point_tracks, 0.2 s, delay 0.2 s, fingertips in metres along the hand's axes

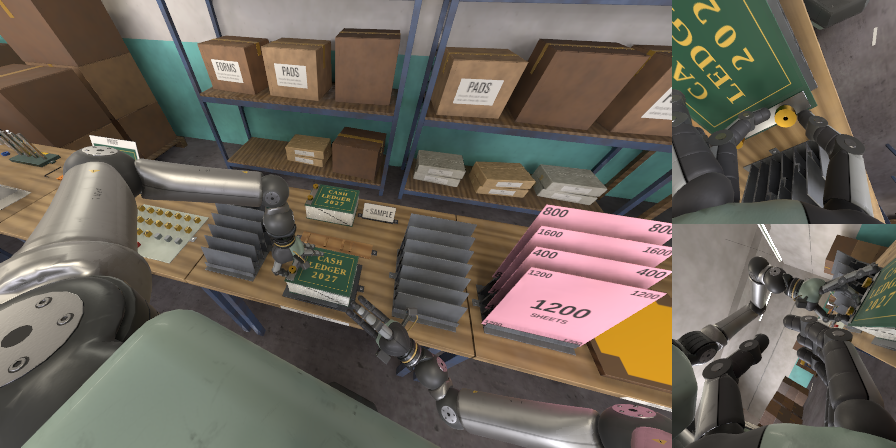R 57 212 561, -76 -65 3, -12 18 98, 32, tips 0 -27 146, 23 9 146, 0 23 147, -23 23 147. L -142 144 730, 0 66 75, -76 48 -43, 32, tips 0 26 145, 23 -102 129, 0 -24 147, -23 -100 132. Base. Camera 752, 0 -66 -75
0: (394.6, 339.4, 0.558)
1: (360.2, 309.8, 0.535)
2: (355.6, 305.8, 0.586)
3 thumb: (0.000, -0.027, 0.146)
4 index: (0.023, 0.009, 0.146)
5 middle: (0.000, 0.023, 0.147)
6 ring: (-0.023, 0.023, 0.147)
10: (285.6, 245.5, 0.640)
11: (284.7, 271.8, 0.718)
12: (298.1, 262.8, 0.741)
13 thumb: (0.000, 0.026, 0.145)
14 index: (0.023, -0.102, 0.129)
15 middle: (0.000, -0.024, 0.147)
16 ring: (-0.023, -0.100, 0.132)
base: (0.000, 0.000, 0.000)

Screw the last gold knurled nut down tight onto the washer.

0: (394.7, 339.3, 0.558)
1: (360.2, 309.7, 0.535)
2: (355.6, 305.8, 0.586)
4 index: (0.023, 0.008, 0.146)
5 middle: (0.000, 0.023, 0.146)
10: (285.6, 245.5, 0.639)
11: (285.3, 271.3, 0.718)
12: (297.7, 263.2, 0.738)
13 thumb: (0.000, 0.022, 0.145)
15 middle: (0.000, -0.020, 0.147)
16 ring: (-0.023, -0.103, 0.128)
